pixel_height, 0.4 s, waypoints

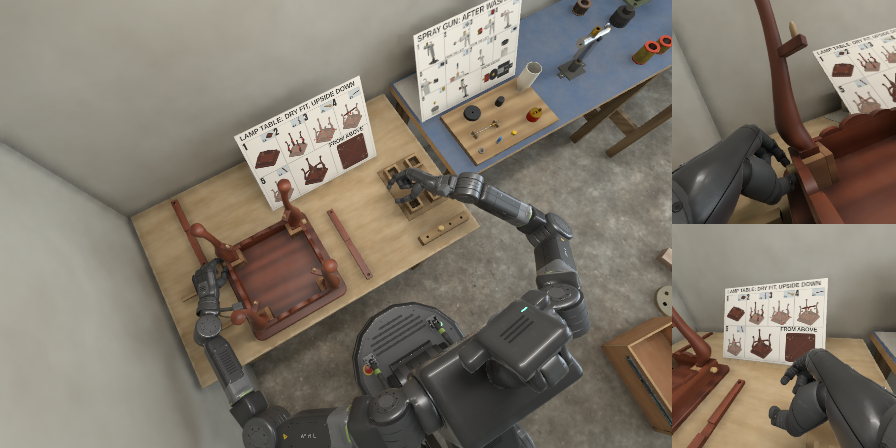R 181 1047 443, -65 71 -26, -47 -10 88, 20, tips 15 22 124, 15 71 125, 6 43 74, -10 40 66, -21 39 60. L -356 1133 234, 14 78 61, 43 50 -75, 4, tips 16 -33 124, 16 -59 125, 6 -45 63, -10 -43 56, -22 -42 51. Base. Camera 1181, 0 95 31, 100 0 0

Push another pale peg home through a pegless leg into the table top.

R393192134t500500500i499499500m500500500r500500500l500500500 L222264049500500500502t500501500i500499500m500500500r500501500l501501500 B500500500
